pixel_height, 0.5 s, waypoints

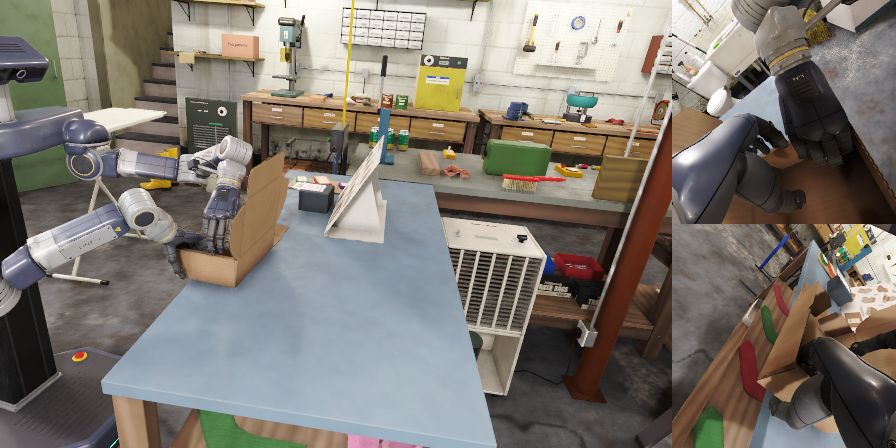R -335 550 959, 19 98 -1, 23 -4 97, 24, tips 15 27 124, 21 67 126, 4 66 125, -13 67 122, -27 68 109. L -266 479 984, 0 100 -2, 9 2 100, 62, tips 15 -8 125, 20 -80 126, 6 -90 126, -12 -87 122, -27 -89 109. Base. Camera 575, 3 38 92, 100 -7 0

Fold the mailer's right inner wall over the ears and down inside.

R186269025500500500499t500500500i500500500m500500500r500499499l500500500 L216236109504499500501t500500500i501495500m498502500r500500500l500500500 B500500500
